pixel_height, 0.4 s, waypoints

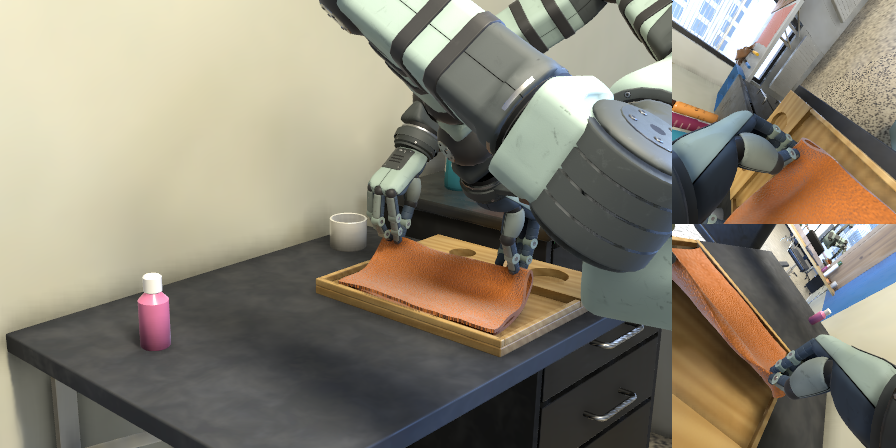R 85 396 1272, -1 100 0, -69 0 -72, 0, tips 14 33 103, 18 43 106, 4 43 105, -10 38 103. L 226 394 1141, -1 100 0, -69 -1 -72, 0, tips 15 -34 103, 19 -46 106, 5 -41 106, -11 -38 103. Base. Camera 467, 0 29 96, 100 0 0

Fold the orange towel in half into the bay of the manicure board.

R411245046500500500500t502527486i497480490m501492495r500500500 L529276047500500500500t502474486i497521490m499509495r500500500 B500500500
